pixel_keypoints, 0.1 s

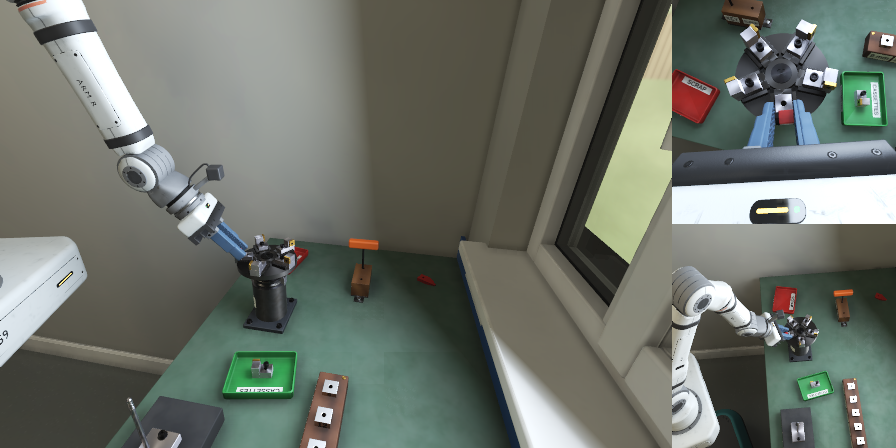R -198 52 664, 61 68 41, 13 43 -90, 20. Base. Camera 514, 2 -90 -43

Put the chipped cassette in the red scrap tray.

R356470496403529483402536509 B500500500
